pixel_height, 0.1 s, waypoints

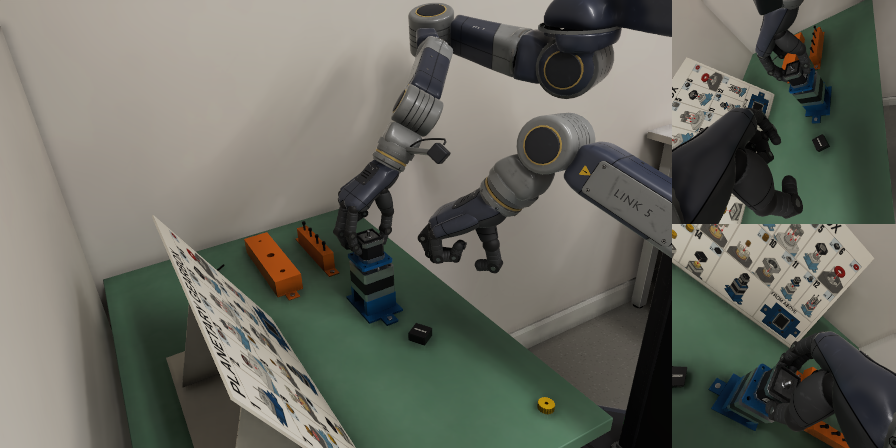R 14 471 804, -1 100 -1, -90 -1 -45, 36, tips 15 20 124, 23 71 125, 6 71 125, -10 42 56, -22 41 51. L 140 436 650, 0 100 0, 87 0 -49, 27, tips 16 -18 107, 16 -76 108, 6 -44 74, -10 -40 66, -22 -39 60. Base. Camera 607, -4 47 88, 100 9 0

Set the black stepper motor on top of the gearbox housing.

R368242133501500499485t500521495i499489497m500489497r500501499l501499500 L459267171500501500501t500500500m500500500r500500500l500500500 B499499500
